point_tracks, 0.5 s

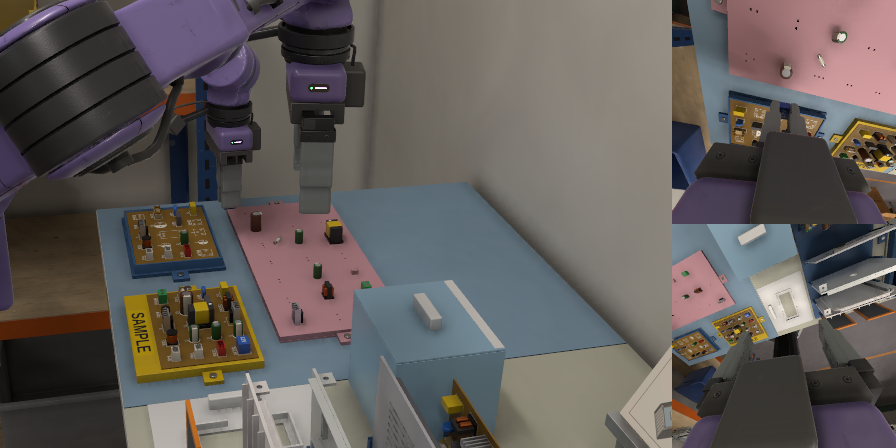R -24 -45 936, -4 90 44, 9 44 -89, 94. L -164 -42 1468, -4 90 44, 33 43 -84, 14. Base. Camera 1484, 4 -90 -44
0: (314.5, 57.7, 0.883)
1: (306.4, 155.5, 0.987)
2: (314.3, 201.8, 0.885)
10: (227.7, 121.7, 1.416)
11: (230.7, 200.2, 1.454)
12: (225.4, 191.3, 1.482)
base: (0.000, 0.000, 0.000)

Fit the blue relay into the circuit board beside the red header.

0: (314.6, 57.8, 0.883)
1: (306.6, 155.6, 0.987)
2: (314.5, 201.9, 0.885)
10: (211.3, 134.0, 1.365)
11: (204.7, 212.6, 1.409)
12: (219.9, 207.5, 1.427)
